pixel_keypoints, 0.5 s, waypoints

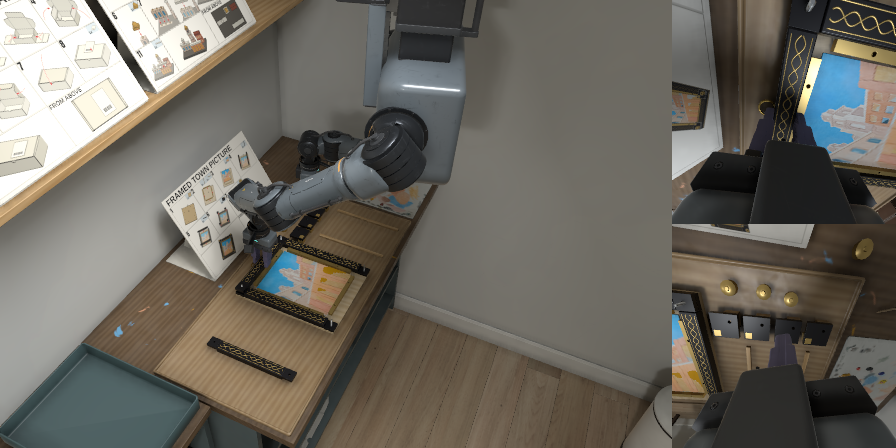R -86 -98 1977, -2 74 68, 14 -67 73, 0. L -232 113 1830, -2 74 67, 90 30 -30, 29. Base. Camera 1370, 2 -74 -68

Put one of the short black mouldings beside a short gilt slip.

R473413500 L423513502434558501417548503 B500500500
